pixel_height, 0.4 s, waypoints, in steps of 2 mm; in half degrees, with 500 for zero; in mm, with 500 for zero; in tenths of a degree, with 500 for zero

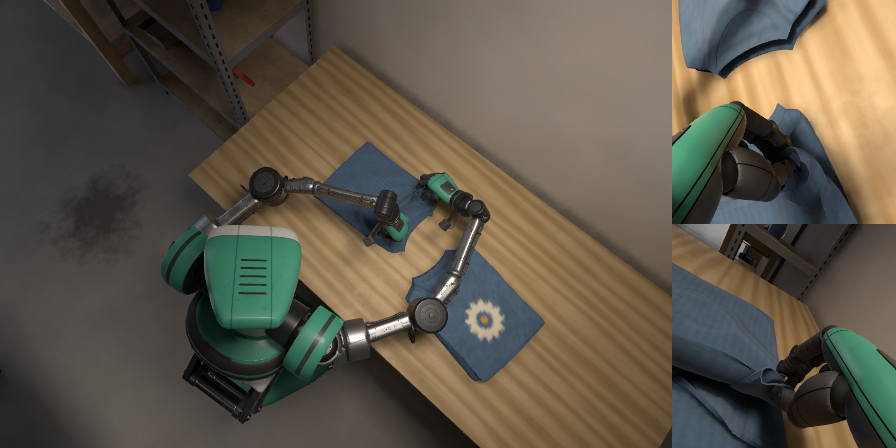R 285 1205 508, -30 91 27, -51 -39 77, 0, tips 16 44 122, 22 60 126, 5 59 126, -13 52 122, -28 53 109. L 150 1202 364, -31 92 26, -82 -39 43, 0, tips 17 -48 121, 22 -61 126, 4 -57 125, -13 -53 122, -28 -54 109. Base. Camera 2077, 0 95 31, 100 0 0

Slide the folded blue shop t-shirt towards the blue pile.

R422192429503500504501t505536477i498473487m500486493r500499500 L383234432t505467477i497527487m501512494r500500500l500499500 B500500500
